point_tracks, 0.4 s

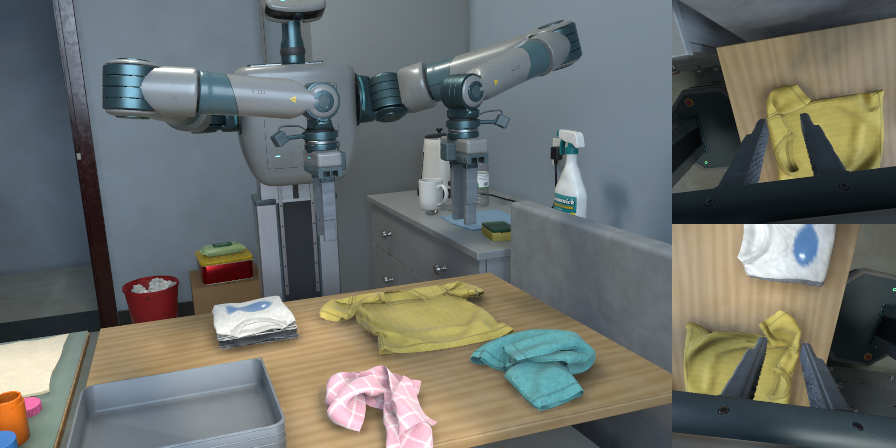R -19 16 1252, 6 97 23, -26 -20 94, 45. L 271 -17 1323, 6 97 22, 26 20 -94, 44. Base. Camera 478, -5 -97 -23
0: (321.6, 171.7, 1.225)
1: (329.5, 234.5, 1.222)
2: (321.5, 227.5, 1.283)
10: (462.4, 158.6, 1.296)
11: (469.9, 217.9, 1.293)
12: (456.3, 212.2, 1.353)
base: (0.000, 0.000, 0.000)

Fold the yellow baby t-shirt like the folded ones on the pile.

0: (310.1, 151.8, 1.163)
1: (318.1, 217.9, 1.159)
2: (310.3, 211.5, 1.221)
10: (480.6, 136.9, 1.250)
11: (488.5, 198.3, 1.246)
12: (473.6, 193.3, 1.306)
